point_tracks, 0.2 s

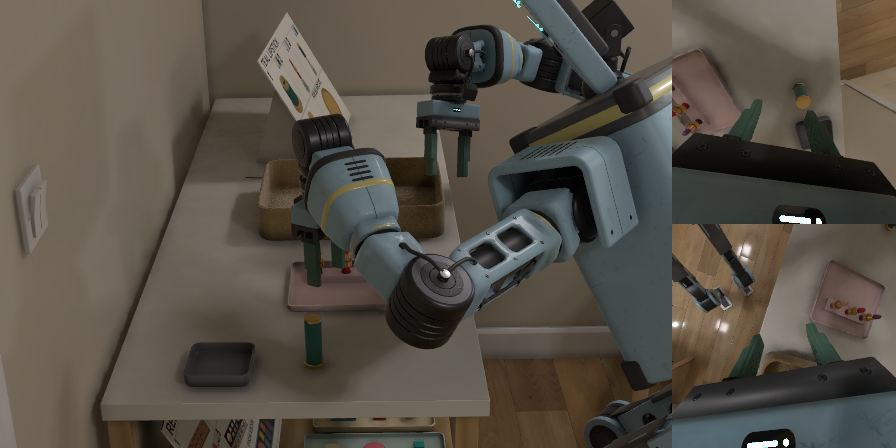R 201 -98 2028, -3 100 -1, -84 -3 -54, 60. L -14 68 1705, 3 91 41, -52 37 -77, 60. Base. Camera 917, -3 -91 -41
0: (447.7, 102.5, 2.028)
1: (463.2, 169.9, 2.049)
2: (428.3, 167.5, 2.006)
10: (322.7, 195.3, 1.655)
11: (311.5, 278.5, 1.674)
12: (339.1, 257.7, 1.735)
base: (0.000, 0.000, 0.000)

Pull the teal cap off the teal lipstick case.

0: (447.8, 110.0, 2.030)
1: (462.7, 178.2, 2.033)
2: (425.2, 172.0, 1.997)
10: (310.0, 208.5, 1.648)
11: (299.8, 292.3, 1.665)
12: (326.3, 270.8, 1.728)
